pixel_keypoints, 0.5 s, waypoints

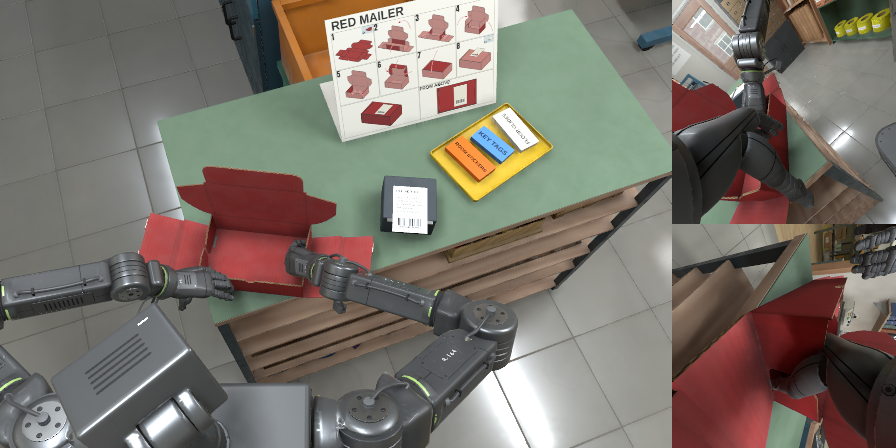R -67 73 1329, 13 -27 95, -99 1 13, 0, tips 12 32 105, 18 44 104, 3 42 105, -10 40 102, -23 42 91. L -264 157 1213, 3 43 90, -97 24 -8, 81, tips 13 11 103, 18 -89 104, 3 -89 105, -11 -90 102, -24 -86 87. Base. Camera 1246, 2 -44 -90

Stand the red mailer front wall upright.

R459577501475547500464547501t502518492i499493498m501495497r500499500l499499500 L274550501275591503323575499t500500500i500500500m500500500r500500500l500498499 B500500500
